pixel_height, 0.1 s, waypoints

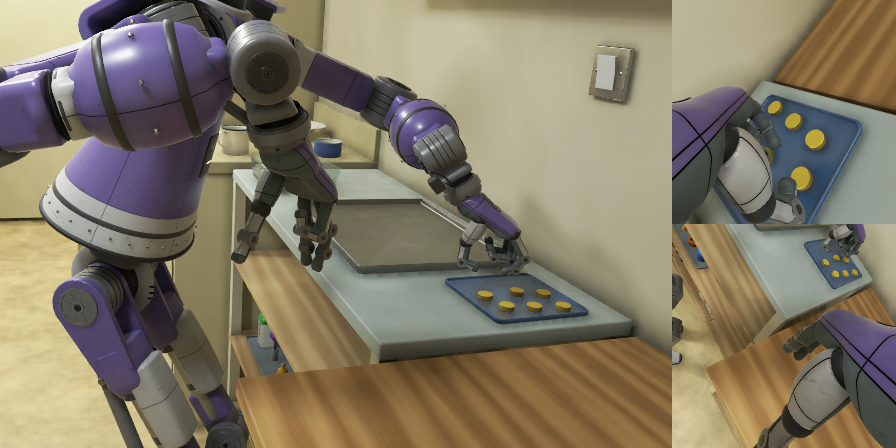R -46 263 734, -17 97 -20, 64 26 72, 96, tips 15 -12 123, 23 106 124, 6 106 125, -10 40 66. L 284 394 1072, 0 100 0, -98 0 19, 21, tips 16 -21 106, 17 -72 108, 6 -44 75, -10 -40 66. Base. Camera 441, 2 29 96, 100 -7 0

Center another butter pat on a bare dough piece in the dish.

R278254178500500500500t500500500i499500500m500500500r500500500 L487283031500517500501t500500500i500501500m500500499r500500500 B500500500
